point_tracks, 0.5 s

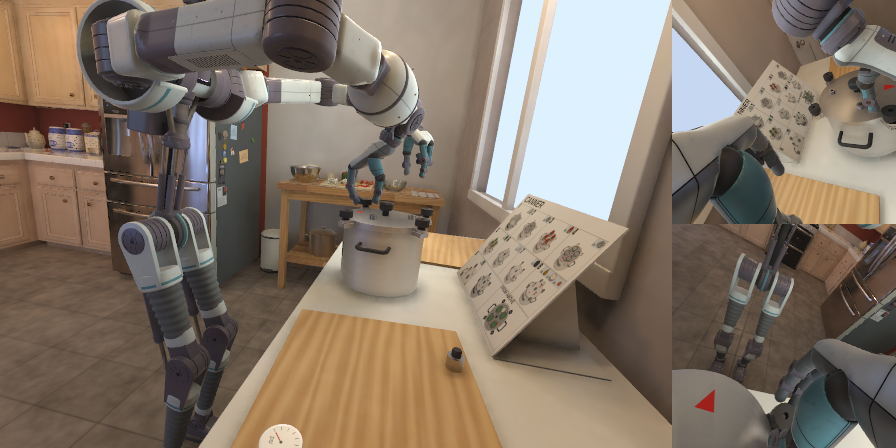R 91 -77 953, 6 99 15, -85 -3 52, 35, tips 21 30 153, 34 86 155, 9 85 155. L 270 -181 1104, -9 97 23, -45 -25 86, 37, tips 21 -19 154, 21 -97 155, 9 -55 93. Base. Camera 1213, 8 -97 -24
0: (363.6, 155.5, 0.935)
1: (374.1, 196.7, 0.939)
2: (357.4, 197.0, 0.967)
3: (0.021, 0.030, 0.153)
4: (0.034, 0.086, 0.155)
5: (0.009, 0.085, 0.155)
10: (418.9, 133.9, 1.076)
11: (408.4, 169.2, 1.128)
12: (419.3, 171.0, 1.080)
13: (0.021, -0.019, 0.154)
14: (0.021, -0.097, 0.155)
15: (0.009, -0.055, 0.093)
base: (0.000, 0.000, 0.000)

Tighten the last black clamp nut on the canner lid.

0: (363.8, 155.5, 0.917)
1: (373.1, 195.1, 0.966)
2: (357.6, 198.2, 0.942)
10: (418.9, 133.8, 1.076)
11: (408.4, 169.1, 1.128)
12: (419.3, 170.9, 1.080)
14: (0.021, -0.096, 0.155)
15: (0.009, -0.054, 0.093)
